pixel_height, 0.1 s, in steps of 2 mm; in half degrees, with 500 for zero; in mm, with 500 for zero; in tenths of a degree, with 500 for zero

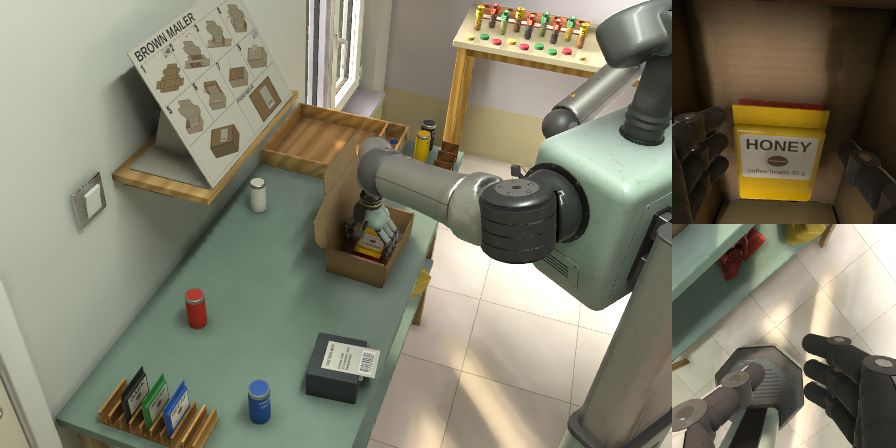R 491 1049 1302, -16 97 20, 82 1 57, 31, tips 0 -25 145, 23 24 147, 0 24 147, -23 23 147. L 139 1183 1377, 4 99 11, -91 -1 41, 91, tips 0 55 145, 23 -54 147, 0 -54 147, -23 -55 147. Base. Camera 2023, 3 63 77, 100 -4 0

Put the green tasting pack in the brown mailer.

R516225487500500500501t500500499i500500500m500500500r500500500 L369235431500500500501t500500500i500500500m500500500r500500500 B500500500
